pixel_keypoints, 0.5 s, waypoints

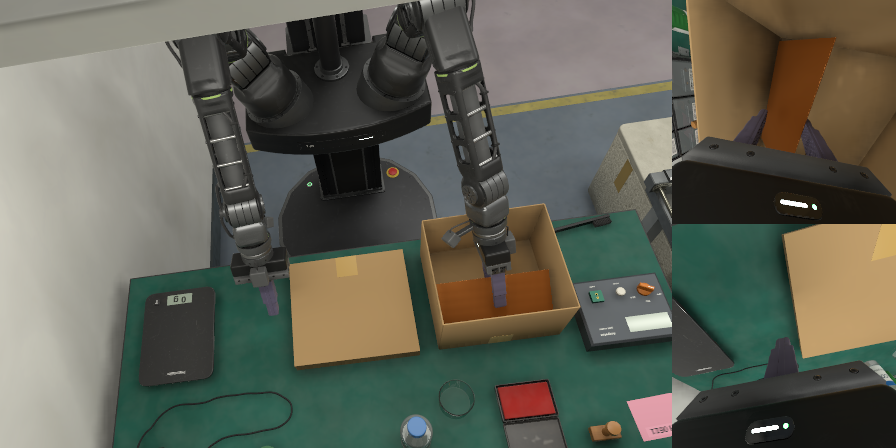R -136 181 1170, 14 81 57, 99 -14 -5, 0. L 333 138 1132, 24 80 56, -4 -56 83, 57. Camera 1969, -12 -49 -86

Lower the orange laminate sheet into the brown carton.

R424560500431624500443622500 L657542527646572541658625535
